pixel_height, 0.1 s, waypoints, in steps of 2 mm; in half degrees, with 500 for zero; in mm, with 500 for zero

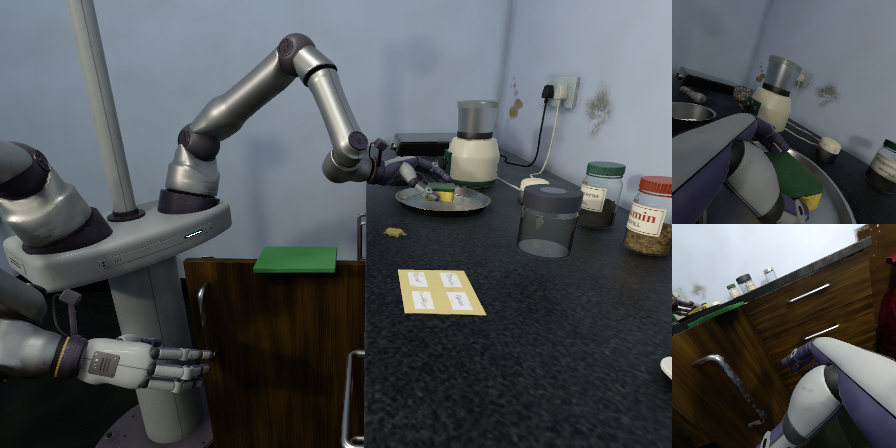R -296 455 577, 40 53 75, 89 -2 -46, 106, tips 16 -13 135, 28 115 137, 6 116 138, -18 116 134. L 245 241 905, 82 49 -31, -45 22 -86, 75, tips 17 -4 137, 26 -94 138, 5 -97 138, -16 -92 134. Camera 1129, -1 34 94, 100 2 0

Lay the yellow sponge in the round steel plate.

R178351337500500500499t500500500i500500500m500499501r500500500 L438191438500503501485t499496500i500500500m500502500r500501500
